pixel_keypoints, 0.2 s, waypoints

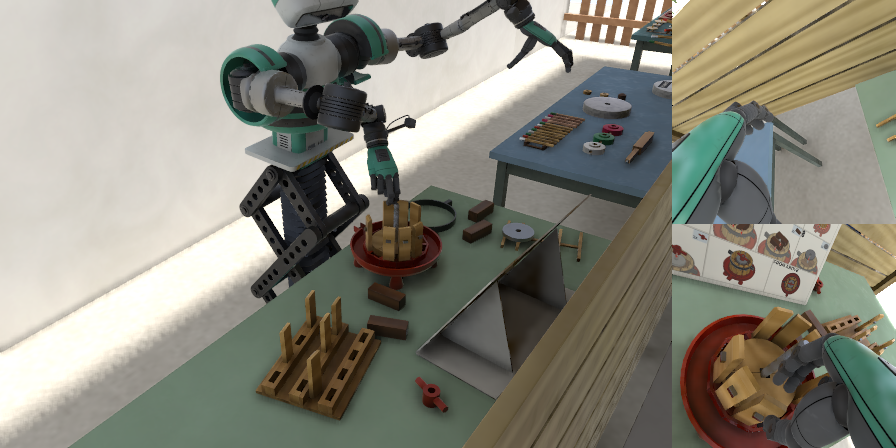R 145 -74 1586, 6 85 52, 20 50 -84, 31, tips 15 24 124, 23 70 126, 7 69 125, -10 40 66, -22 39 59. L 574 -435 1655, 3 85 52, -95 -14 28, 96, tips 15 32 111, 21 -125 111, 4 -125 113, -12 -126 108, -30 -122 88. Base. Camera 1695, -3 -86 -52

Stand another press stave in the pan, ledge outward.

R553384483551438484557451484t500500500i499501500m500500499r500500501l500500500 L707205500t500500500i500500500m500500499r500499500l500500500 B500500500
